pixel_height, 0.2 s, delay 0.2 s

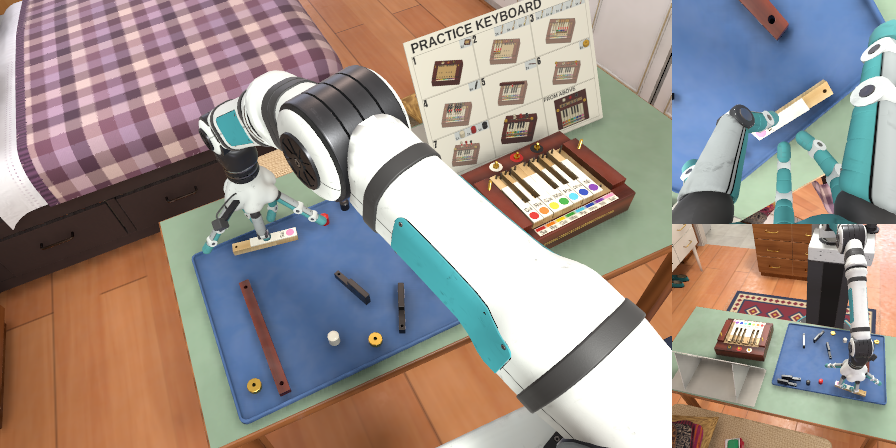R -246 764 641, 0 100 0, -20 0 98, 31, tips 0 -24 147, 113 -37 129, 14 19 147, -14 19 147, -113 -37 129. Base. Camera 826, -10 77 63, 99 13 0

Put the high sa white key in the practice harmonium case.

R267233031500500500499t500500500i500501500m500500500r500500500l500500500 B500500500
